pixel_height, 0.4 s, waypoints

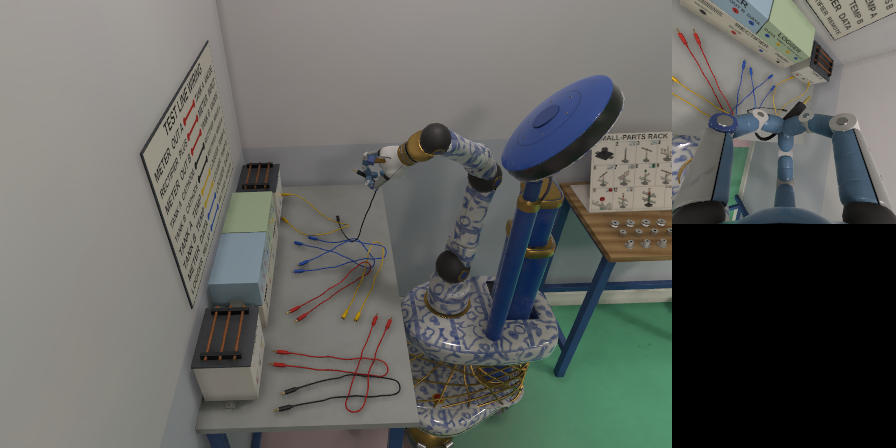R 63 729 1112, -62 67 41, 20 -37 91, 0, tips 0 -8 132, 6 3 129, -7 7 133. Base. Camera 1134, -2 63 78, 100 3 0

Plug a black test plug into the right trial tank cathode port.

R365152499510472519499t500510492i492495493m513490488 B500500501
